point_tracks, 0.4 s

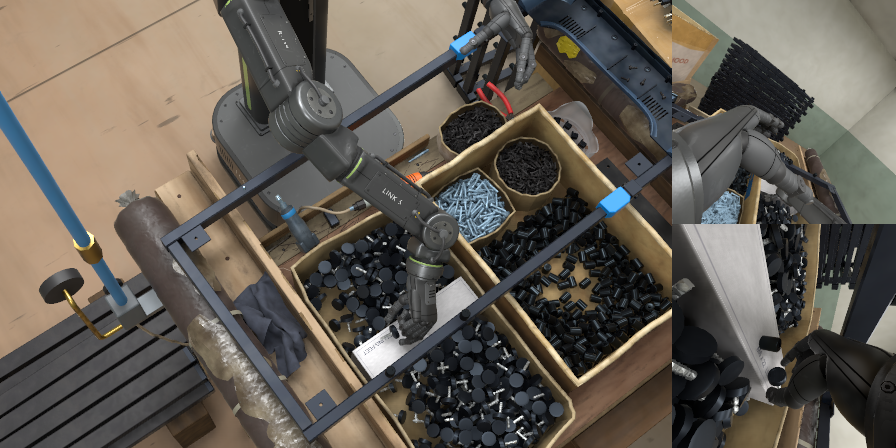R 109 187 1550, -65 58 49, 49 81 -32, 21, tips 13 16 104, 13 63 105, 5 37 62, -8 34 55, -18 33 50. L 249 -255 1384, -55 82 -19, -83 -51 21, 81, tips 13 10 103, 18 -89 104, 3 -89 105, -11 -90 102, -24 -88 86. Camera 1590, 3 -39 -92
0: (444.1, 291.4, 1.492)
1: (390.3, 318.4, 1.557)
2: (402.2, 338.0, 1.543)
3: (0.013, 0.016, 0.104)
4: (0.013, 0.063, 0.105)
5: (0.005, 0.037, 0.062)
6: (-0.008, 0.034, 0.055)
7: (-0.018, 0.033, 0.050)
10: (529.9, 4.8, 1.407)
11: (464.5, 48.0, 1.395)
12: (519.6, 77.9, 1.374)
13: (0.013, 0.010, 0.103)
14: (0.018, -0.089, 0.104)
15: (0.003, -0.089, 0.105)
16: (-0.011, -0.090, 0.102)
17: (-0.024, -0.088, 0.086)

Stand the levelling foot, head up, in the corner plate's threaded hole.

0: (443.0, 291.0, 1.495)
1: (390.3, 319.4, 1.559)
2: (400.4, 336.1, 1.548)
3: (0.013, 0.020, 0.104)
4: (0.013, 0.058, 0.105)
7: (-0.017, 0.033, 0.050)
10: (530.1, 4.8, 1.407)
11: (464.7, 48.0, 1.395)
12: (519.8, 77.9, 1.374)
